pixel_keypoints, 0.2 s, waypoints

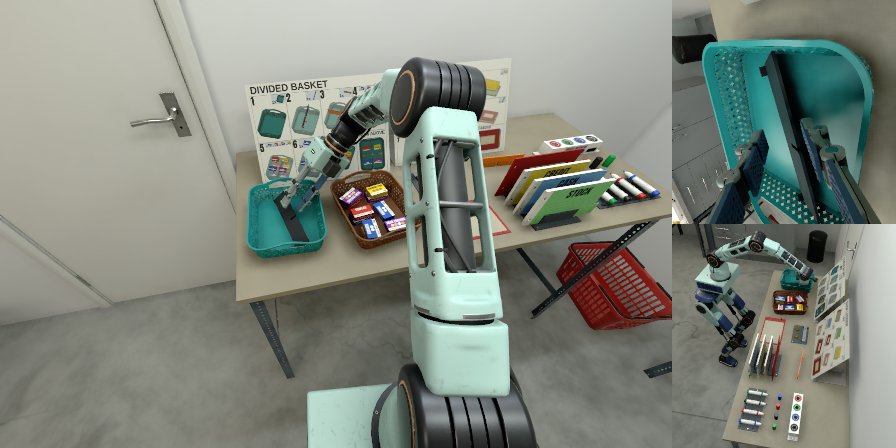R -114 -61 794, -59 71 38, 68 19 70, 40. Base. Camera 615, 0 -66 -75

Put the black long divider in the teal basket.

R480420504
